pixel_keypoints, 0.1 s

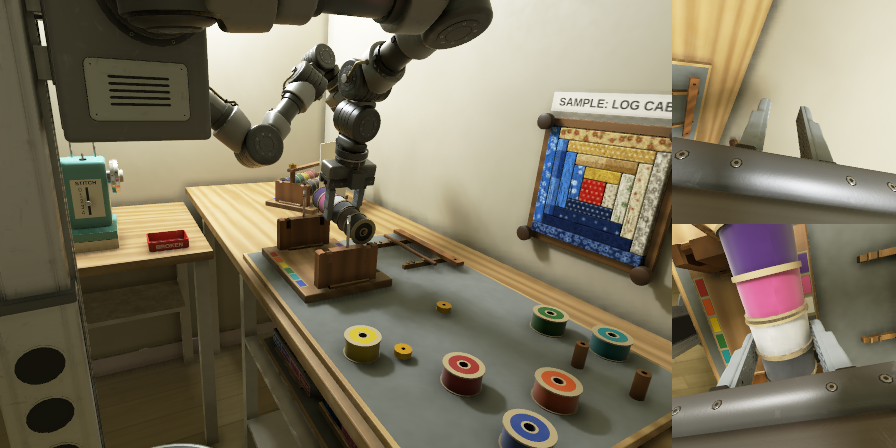R 13 -25 929, -14 87 47, 88 -11 46, 57. L 86 -313 1223, 65 63 43, 54 -77 34, 30. Base. Camera 1206, 4 -95 -31

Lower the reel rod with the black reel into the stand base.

R514409498492486501518482496 L502293500 B500500500
